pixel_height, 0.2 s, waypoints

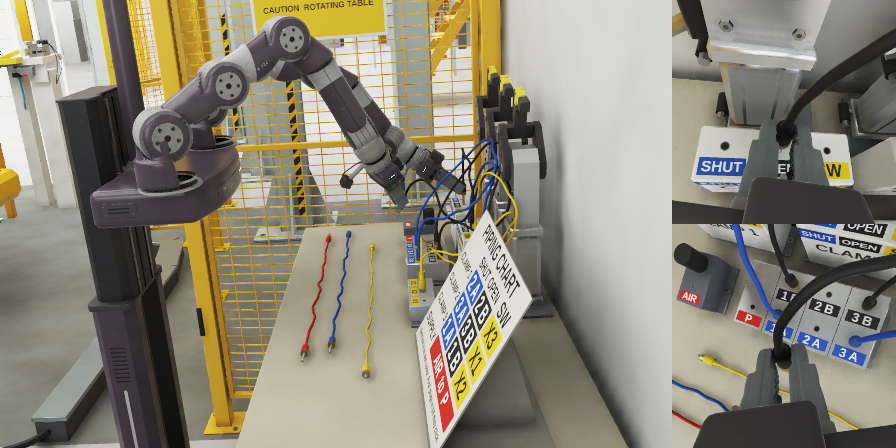R 113 506 1681, 38 85 37, 43 19 -88, 13. L 287 537 1860, 78 60 -15, -18 -1 -98, 14. Base. Camera 702, -3 31 95, 100 8 0

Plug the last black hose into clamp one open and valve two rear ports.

R399199197500500500487 L458190155500500500486 B500500500
